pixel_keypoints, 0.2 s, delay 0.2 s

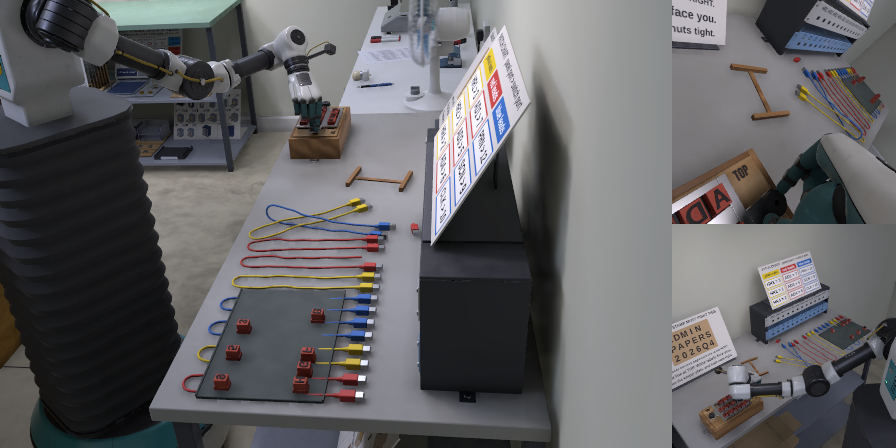R -58 -264 1825, 6 87 48, 32 44 -84, 12, tips 16 27 124, 15 64 126, 7 44 64, -10 43 57, -22 42 51. Base. Camera 1570, -7 -87 -48

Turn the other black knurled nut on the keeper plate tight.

R474284500473347500482351500t500495500i500508499m500499502r500499503l500500501 B500500500
